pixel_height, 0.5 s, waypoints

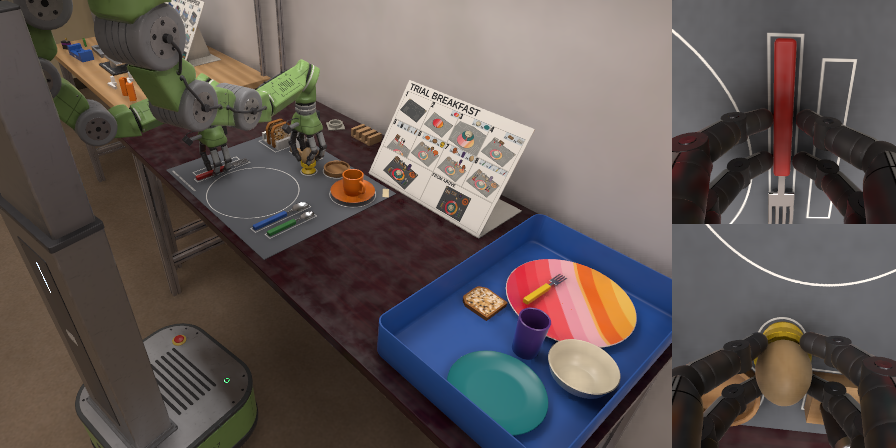R -89 773 1375, 0 100 0, -76 0 65, 23, tips 19 -19 147, 18 20 147, -18 21 148, -18 -21 147. L -372 809 1369, 0 100 0, -64 0 77, 16, tips 18 16 146, 18 -16 146, -18 -16 146, -18 15 146. Base. Camera 823, 0 60 80, 100 0 0

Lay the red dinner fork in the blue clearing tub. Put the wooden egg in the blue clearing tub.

R307153060500500500481t499507496i500490495m500488495r500512495 L216165023500500500484t500494498i500508497m500509497r500491498
